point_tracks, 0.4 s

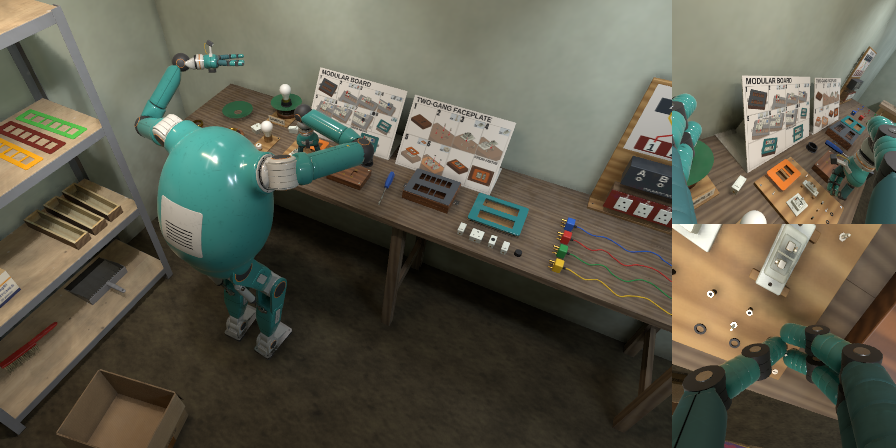R -106 -266 2008, 8 68 73, 99 -10 -2, 0, tips 0 -7 145, 12 5 146, -12 7 146. L -392 -668 1957, 98 -7 16, 18 43 -88, 126, tips 0 75 145, 12 -74 147, -12 -74 147. Base. Camera 2171, 0 -68 -73
0: (306.4, 136.7, 1.920)
1: (307.6, 160.1, 2.008)
2: (312.3, 159.6, 2.007)
3: (0.000, -0.007, 0.145)
4: (0.012, 0.005, 0.146)
5: (-0.012, 0.007, 0.146)
10: (209.6, 60.8, 1.938)
11: (239.6, 62.7, 1.892)
12: (239.6, 57.9, 2.021)
13: (0.000, 0.075, 0.145)
14: (0.012, -0.074, 0.147)
15: (-0.012, -0.074, 0.147)
base: (0.000, 0.000, 0.000)

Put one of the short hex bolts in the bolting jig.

0: (311.3, 134.2, 1.910)
1: (312.4, 157.8, 1.998)
2: (317.1, 157.2, 1.998)
3: (0.000, -0.005, 0.144)
4: (0.012, 0.006, 0.146)
5: (-0.012, 0.005, 0.146)
10: (209.6, 60.8, 1.938)
11: (239.6, 62.7, 1.893)
12: (239.6, 57.9, 2.022)
